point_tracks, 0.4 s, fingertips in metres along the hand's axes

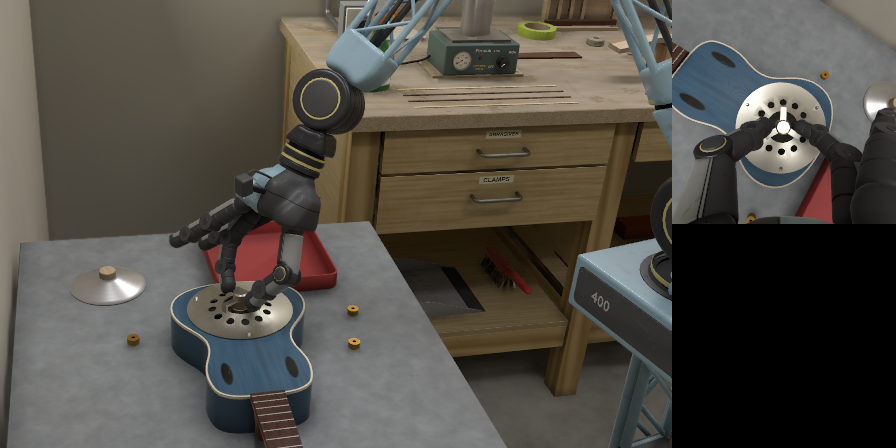R -128 85 1299, -43 89 13, -69 -42 58, 28, tips 0 -27 176, 30 121 161, 0 24 178, -30 124 157. Camera 780, 7 -88 -46
0: (278.8, 206.7, 1.284)
1: (253.2, 293.0, 1.285)
2: (230.9, 277.0, 1.313)
3 thumb: (0.000, -0.027, 0.176)
4 index: (0.030, 0.121, 0.161)
5 middle: (0.000, 0.024, 0.178)
6 ring: (-0.030, 0.124, 0.157)

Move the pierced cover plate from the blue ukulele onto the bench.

0: (278.6, 207.3, 1.284)
1: (250.8, 291.9, 1.289)
2: (232.8, 279.0, 1.312)
3 thumb: (0.000, -0.022, 0.176)
4 index: (0.030, 0.124, 0.157)
5 middle: (0.000, 0.019, 0.178)
